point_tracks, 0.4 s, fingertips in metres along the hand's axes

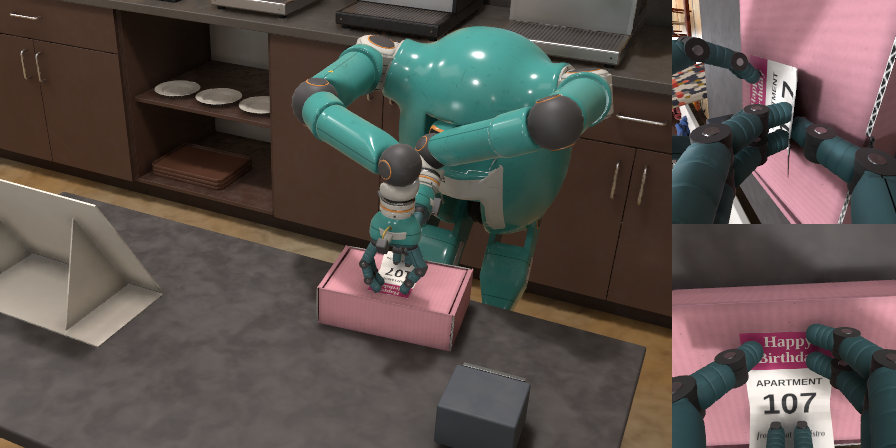R 100 107 1507, -3 88 48, -95 -18 27, 31, tips 0 -24 145, 12 24 147, -12 24 147. L 127 64 1574, -28 89 -36, 17 42 89, 0, tips 0 11 144, 12 -1 146, -12 -2 146. Base. Camera 910, 1 -88 -48
0: (395.0, 224.3, 1.449)
1: (404.5, 285.6, 1.500)
2: (377.1, 279.9, 1.514)
3 thumb: (0.000, -0.024, 0.145)
4 index: (0.012, 0.024, 0.147)
5 middle: (-0.012, 0.024, 0.147)
10: (418.3, 201.0, 1.617)
11: (403.1, 259.2, 1.583)
12: (402.1, 255.2, 1.565)
13 thumb: (0.000, 0.011, 0.144)
14 index: (0.012, -0.001, 0.146)
15 middle: (-0.012, -0.002, 0.146)
base: (0.000, 0.000, 0.000)

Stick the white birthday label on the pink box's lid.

0: (395.1, 228.0, 1.453)
1: (405.0, 289.1, 1.503)
2: (377.0, 283.3, 1.517)
3 thumb: (0.000, -0.025, 0.145)
10: (418.1, 200.3, 1.617)
11: (403.0, 258.6, 1.583)
12: (401.9, 254.6, 1.565)
13 thumb: (0.000, 0.000, 0.139)
14 index: (0.012, 0.008, 0.141)
15 middle: (-0.012, 0.007, 0.142)
